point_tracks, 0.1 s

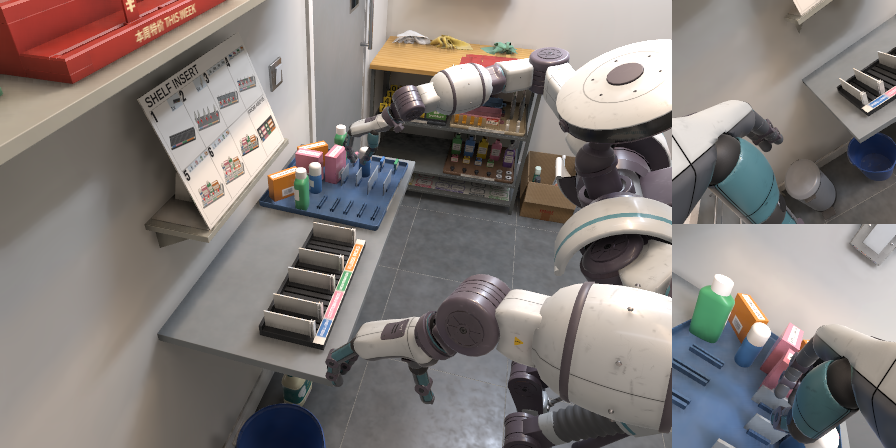R 75 -217 1712, -14 77 63, -94 -29 16, 12, tips 22 42 153, 30 74 154, 6 74 154. L 76 255 837, 0 80 61, 95 20 -26, 119, tips 22 14 152, 30 -130 154, 6 -130 154. Base. Camera 972, 0 -80 -61
0: (363.8, 125.1, 1.637)
1: (362.2, 158.6, 1.709)
2: (353.0, 156.0, 1.714)
3: (0.022, 0.042, 0.153)
4: (0.030, 0.074, 0.154)
5: (0.006, 0.074, 0.154)
10: (386.3, 331.5, 0.764)
11: (424.6, 393.3, 0.819)
12: (341.0, 369.5, 0.855)
13: (0.022, 0.014, 0.152)
14: (0.030, -0.130, 0.154)
15: (0.006, -0.130, 0.154)
base: (0.000, 0.000, 0.000)

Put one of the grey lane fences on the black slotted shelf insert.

0: (364.3, 127.9, 1.648)
1: (362.6, 161.0, 1.721)
2: (353.6, 158.1, 1.727)
3: (0.022, 0.041, 0.153)
5: (0.006, 0.075, 0.154)
10: (385.9, 331.5, 0.764)
11: (424.3, 393.4, 0.819)
12: (340.8, 369.7, 0.855)
